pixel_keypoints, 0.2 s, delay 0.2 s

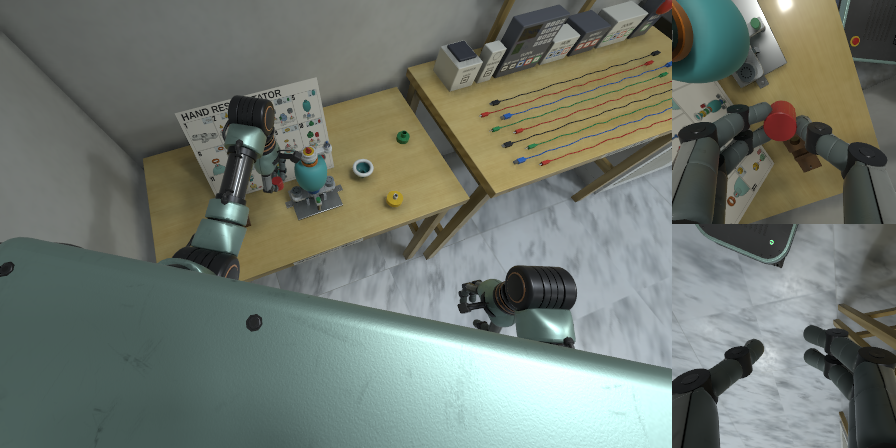R 312 197 666, 0 42 91, -21 -89 41, 35, tips 0 -27 146, 12 25 147, -12 26 147. L -160 -112 784, 1 42 91, -16 90 -41, 17, tips 0 16 144, 12 -19 146, -12 -17 146. Base. Camera 1605, 0 -42 -91

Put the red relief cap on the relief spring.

R662614500640644502632612498t500500500i500500500m500500500 L434355457445410466444400459t500474486i500522491m500522491 B500500500
